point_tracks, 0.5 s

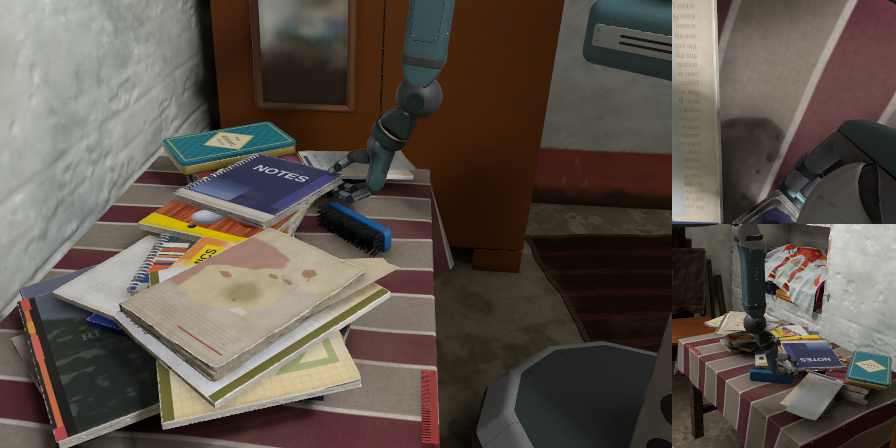R -1 -87 1197, -85 11 51, 27 93 24, 9, tips 14 36 124, 19 59 125, 4 61 125. Camera 1122, 0 -88 -47
0: (391.5, 166.7, 1.135)
1: (332.3, 169.5, 1.193)
2: (336.4, 184.2, 1.200)
3: (0.014, 0.036, 0.124)
4: (0.019, 0.059, 0.125)
5: (0.004, 0.061, 0.125)

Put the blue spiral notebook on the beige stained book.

0: (392.8, 165.2, 1.132)
1: (333.3, 166.9, 1.189)
2: (335.6, 177.2, 1.194)
3: (0.019, 0.066, 0.109)
4: (0.020, 0.035, 0.115)
5: (0.004, 0.048, 0.120)
